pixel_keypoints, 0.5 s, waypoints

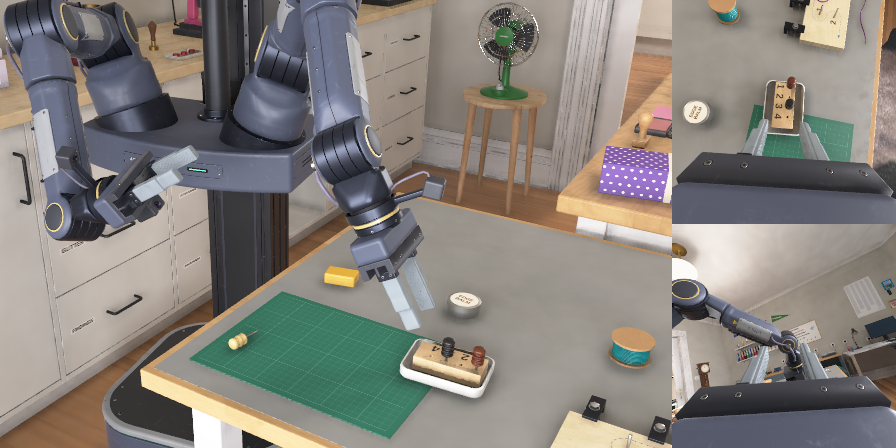R -210 -78 1050, 80 -31 -51, -25 60 -76, 45. L 106 110 1005, 42 89 18, -41 36 -84, 45. Camera 1376, 2 -91 -41

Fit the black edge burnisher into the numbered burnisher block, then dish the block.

R286456500 L537450484563601473586555497
